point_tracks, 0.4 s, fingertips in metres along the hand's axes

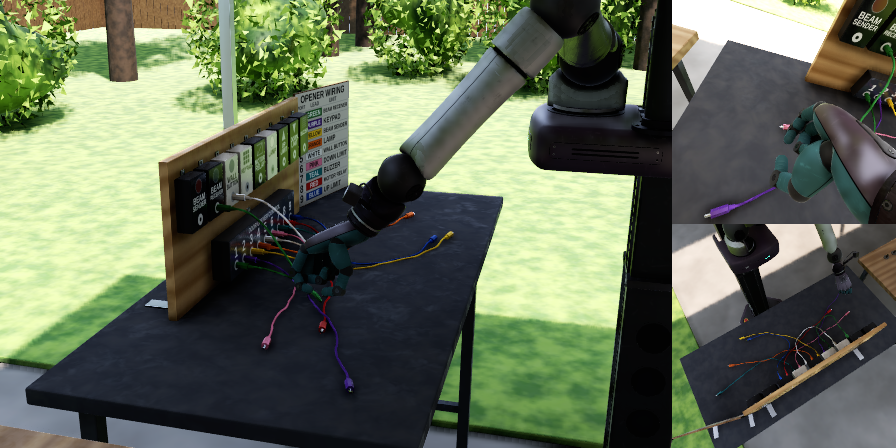R -30 119 1356, -13 99 0, -86 -11 49, 8, tips 18 31 106, 18 63 107, 7 43 74, -10 40 66, -22 39 60. Base. Camera 645, 0 -95 -31
0: (326.2, 223.3, 1.356)
1: (323.5, 298.6, 1.349)
2: (308.9, 295.9, 1.363)
3 thumb: (0.018, 0.031, 0.106)
4 index: (0.018, 0.063, 0.107)
5 middle: (0.007, 0.043, 0.074)
6 ring: (-0.010, 0.040, 0.066)
7 little: (-0.022, 0.039, 0.060)
base: (0.000, 0.000, 0.000)

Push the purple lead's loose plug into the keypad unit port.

0: (343.0, 256.7, 1.310)
1: (348.9, 334.7, 1.303)
2: (331.4, 333.7, 1.308)
3 thumb: (0.017, 0.031, 0.107)
4 index: (0.017, 0.063, 0.107)
7 little: (-0.021, 0.039, 0.060)
